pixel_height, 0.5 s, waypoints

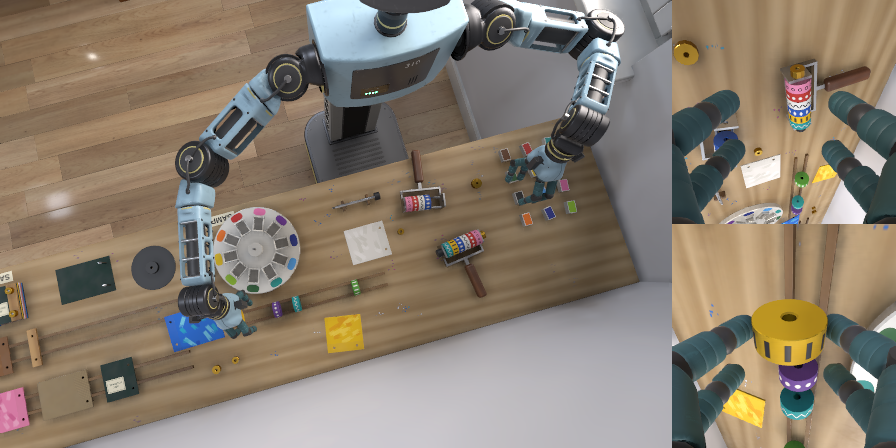R -241 1077 -120, 25 93 -27, -24 33 91, 39, tips 19 -24 131, 19 31 131, -19 35 131, -19 -36 131. L 472 963 209, -16 91 -39, 26 -34 -90, 54, tips 19 35 131, 19 -35 131, -19 -35 131, -19 35 131. Base. Camera 1164, 0 99 12, 100 0 0

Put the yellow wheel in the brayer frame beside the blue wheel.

R309276115503505499485t500507498i500490498m500500500r500500500 L521187201500500500501t500501500i500500500m500500500r500501500 B500500500
